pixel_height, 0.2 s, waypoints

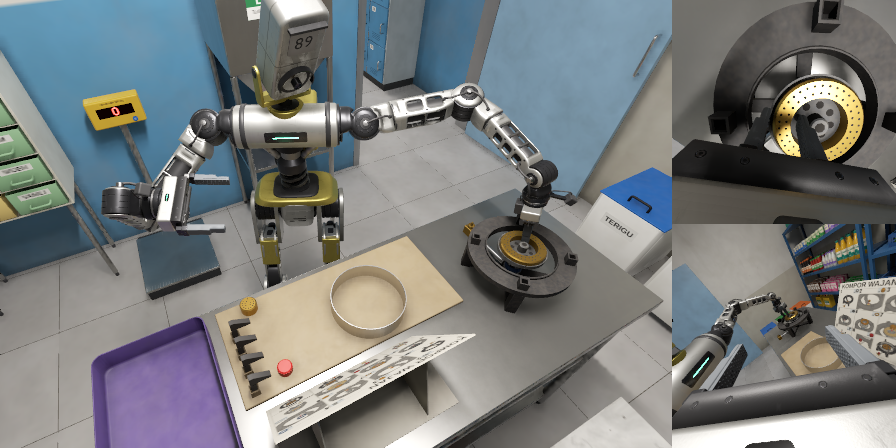R -250 544 599, 99 10 9, 6 28 -96, 110. L 558 810 756, 15 98 -9, -49 -1 -87, 36. Base. Camera 946, 0 71 70, 100 1 0

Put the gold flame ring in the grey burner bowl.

R221203402 L527229151500502499500
